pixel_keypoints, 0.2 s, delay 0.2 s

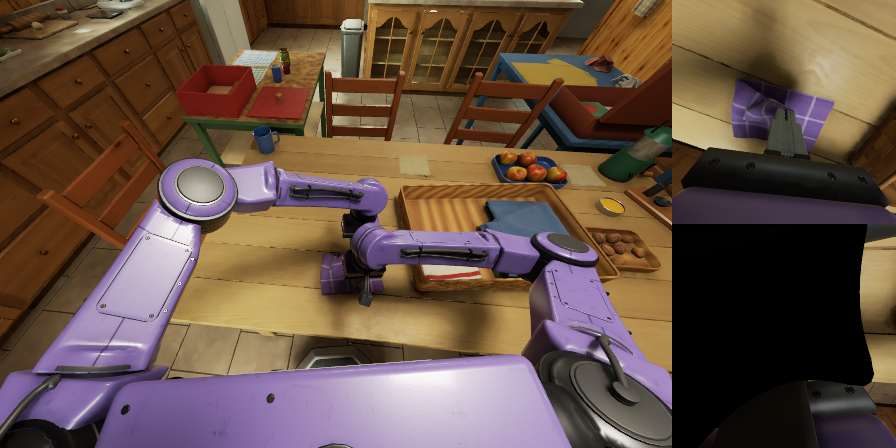R 57 154 628, -10 53 84, 99 -2 13, 5. L 56 64 682, -9 62 78, 99 -1 13, 2. Base. Camera 685, 0 -57 -82

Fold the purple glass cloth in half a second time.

R538561532524584527530584526 L533498533526533528523533530 B500500500
